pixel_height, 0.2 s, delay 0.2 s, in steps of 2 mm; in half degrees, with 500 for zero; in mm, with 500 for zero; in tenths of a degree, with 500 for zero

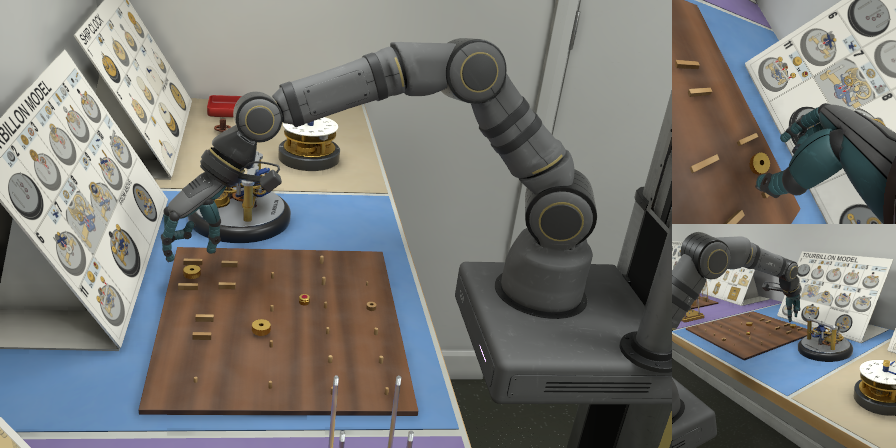R -174 572 956, 0 100 0, -89 0 -45, 32, tips 12 9 105, 13 70 106, 5 37 62. Base. Camera 1477, 3 47 88, 100 -6 0

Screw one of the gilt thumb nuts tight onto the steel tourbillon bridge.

R190260444500500500493t500505500i500496500m500500500 B500500500
